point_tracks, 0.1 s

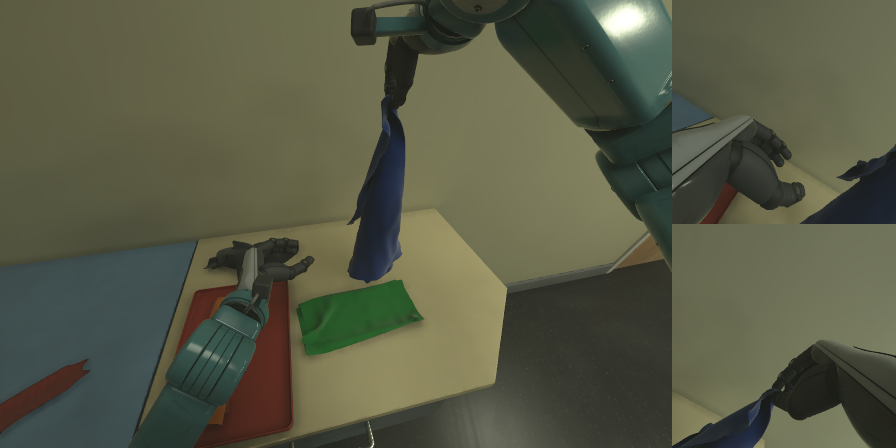R 89 -189 372, 0 44 90, -1 -90 44, 0, tips 14 43 122, 21 55 125, 5 50 123. L -70 56 460, 69 -18 71, 69 45 -56, 35, tips 15 -22 124, 21 -72 125, 4 -72 125. Base. Head -9 39. Camera 1380, 0 -78 -63
0: (418.1, -1.7, 0.264)
1: (394.8, 102.7, 0.368)
2: (393.2, 93.7, 0.377)
3: (0.014, 0.043, 0.122)
4: (0.021, 0.055, 0.125)
5: (0.005, 0.050, 0.123)
10: (235.5, 273.1, 0.375)
11: (306.9, 260.5, 0.445)
12: (289.1, 245.3, 0.476)
13: (0.015, -0.022, 0.124)
14: (0.021, -0.072, 0.125)
15: (0.004, -0.072, 0.125)
base: (0.000, 0.000, 0.000)
head: (-0.152, 0.682)

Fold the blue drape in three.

0: (418.0, -2.0, 0.264)
1: (394.8, 102.4, 0.368)
2: (393.2, 93.5, 0.377)
3: (0.017, 0.055, 0.118)
4: (0.020, 0.046, 0.121)
5: (0.005, 0.049, 0.123)
head: (-0.150, 0.683)
